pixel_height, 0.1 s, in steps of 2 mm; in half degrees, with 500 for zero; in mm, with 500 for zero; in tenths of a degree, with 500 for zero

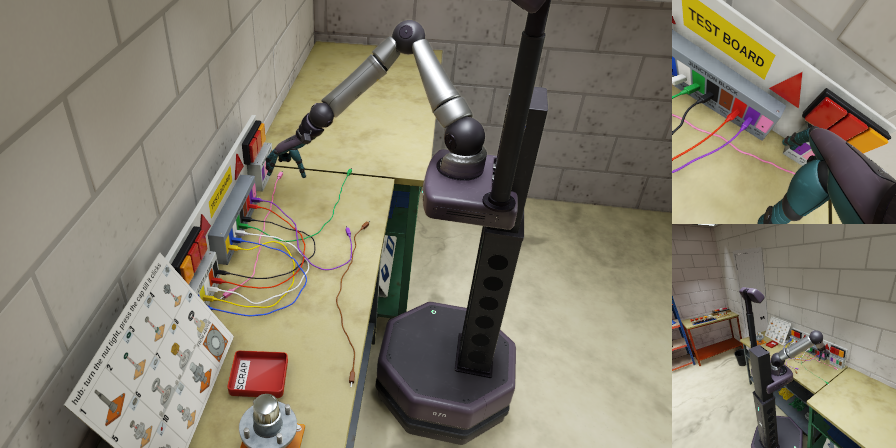R -162 1103 1667, -2 99 -10, -98 0 18, 96, tips 15 -11 123, 24 103 125, 6 105 126, -10 40 66, -21 39 59. Base. Camera 2070, 0 62 78, 100 0 0

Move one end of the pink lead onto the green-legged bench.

R285172483t500499500i500502499m500500500r500500500l500500500 B501492500
